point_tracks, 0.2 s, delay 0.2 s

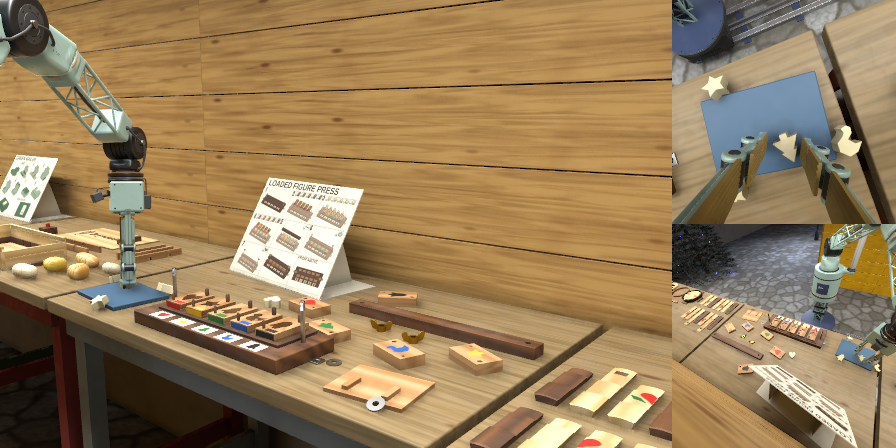R -542 130 1704, 1 100 5, -36 -4 93, 53. Base. Camera 1306, -1 -98 -17
0: (126.0, 226.9, 1.698)
1: (128.0, 274.5, 1.670)
2: (126.2, 271.4, 1.738)
base: (0.000, 0.000, 0.000)

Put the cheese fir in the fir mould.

0: (126.0, 226.7, 1.698)
1: (127.8, 273.9, 1.677)
2: (126.4, 271.5, 1.730)
